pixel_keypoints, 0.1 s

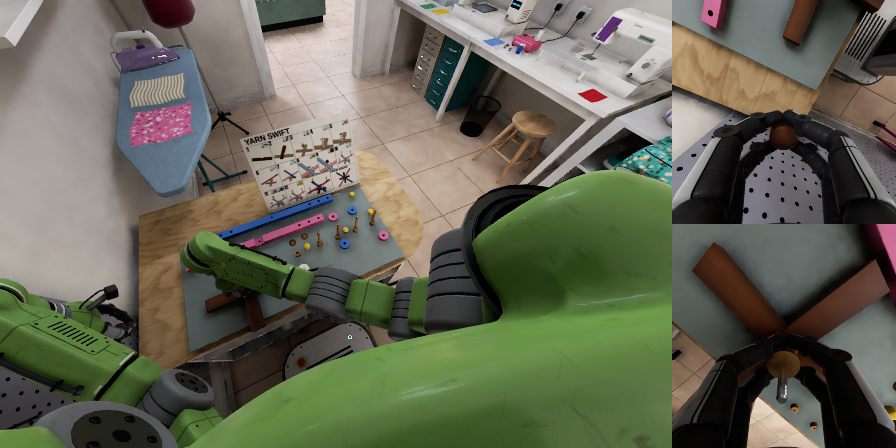R -296 200 723, 1 54 84, 22 -82 52, 0, tips 20 -6 145, 18 8 147, -18 9 145, -18 -8 147. L -511 252 533, 0 51 86, 74 58 -35, 0, tips 19 5 146, 18 -8 145, -18 -13 147, -18 12 146. Base. Camera 781, 0 -51 -86

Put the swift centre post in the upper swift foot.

R393571503407595502409586502t499505498i500486494m500489495r500516493 L235646499288661500284652500t499496498i500505498m500509497r500491497 B500500500
